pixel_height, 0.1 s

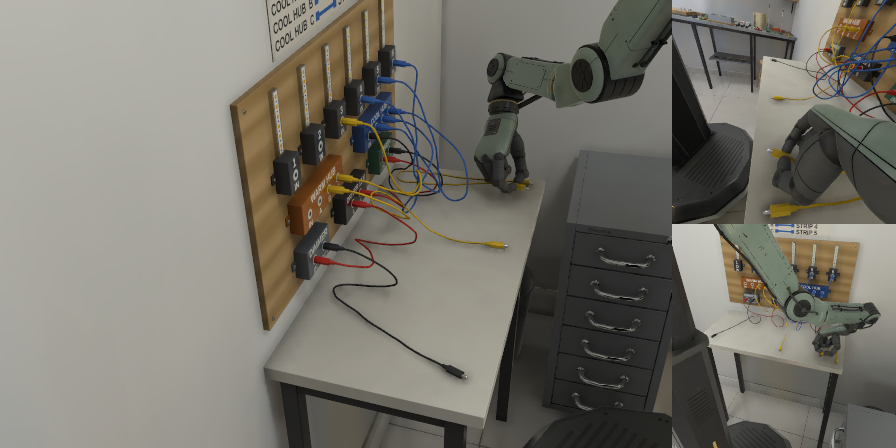R 340 759 1316, 31 91 -25, -70 4 -72, 0, tips 23 44 127, 25 69 129, 8 54 75, -14 51 67. Base. Camera 780, -3 53 85, 100 6 0

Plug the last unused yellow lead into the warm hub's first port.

R515187025499500500500t500506497i501494497m500500500r500501500 B500500500
